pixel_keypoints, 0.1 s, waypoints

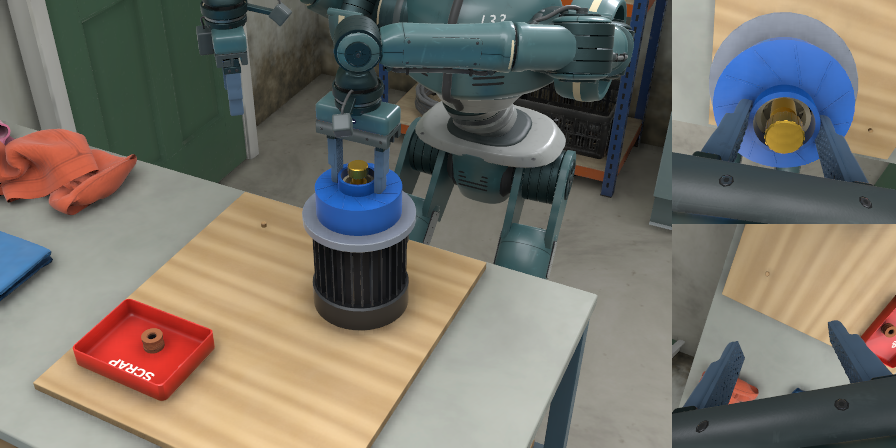R -162 -205 1376, 2 81 59, 20 57 -80, 80. L 33 -67 1266, 2 82 58, -88 -26 40, 59. Base. Camera 936, -3 -81 -59

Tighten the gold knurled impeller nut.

R389199499394285499401328499 L520336507501436506543453509 B499500500
